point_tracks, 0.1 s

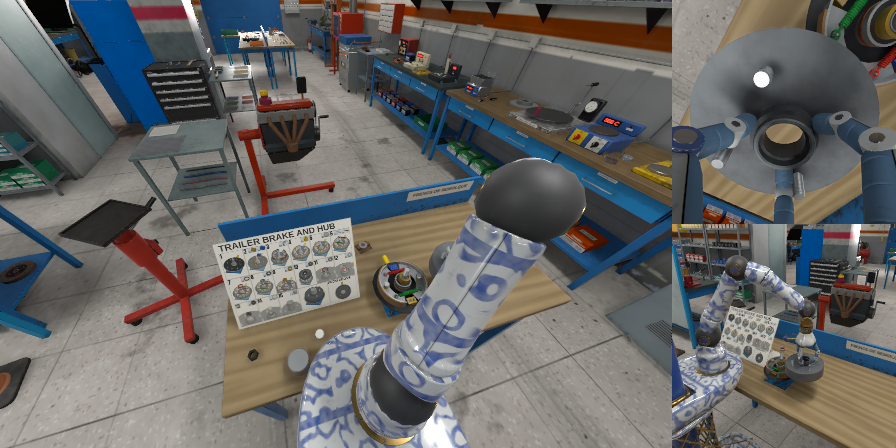R 406 116 706, 1 69 72, -39 -66 64, 56, tips 0 -36 146, 31 19 146, -31 18 146. Base. Head -15 46. Camera 1616, 0 -70 -72
0: (481.4, 234.7, 0.619)
1: (473.3, 269.3, 0.681)
2: (455.0, 250.8, 0.730)
3: (0.000, -0.036, 0.146)
4: (0.031, 0.019, 0.146)
5: (-0.031, 0.018, 0.146)
base: (0.000, 0.000, 0.000)
head: (-0.260, 0.799)

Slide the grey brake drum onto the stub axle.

0: (467.4, 228.7, 0.600)
1: (458.1, 263.2, 0.666)
2: (444.4, 248.0, 0.706)
3: (0.000, -0.001, 0.129)
4: (-0.009, -0.007, 0.120)
5: (0.009, -0.006, 0.121)
